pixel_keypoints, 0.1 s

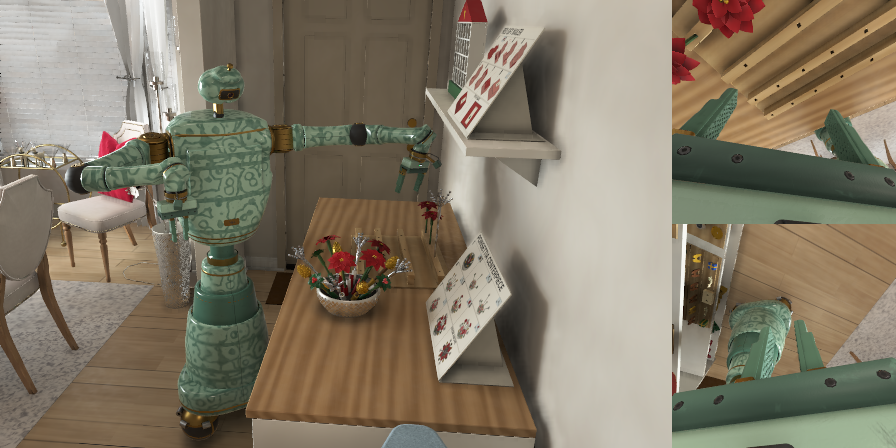R -488 40 1705, -1 94 35, -85 18 -50, 25. L 274 -135 2083, -24 89 38, -73 10 -68, 100. Base. Camera 1691, 2 -94 -35

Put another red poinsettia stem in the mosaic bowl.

R341463500351516500337520500 L583404531566449529587447526 B500500500
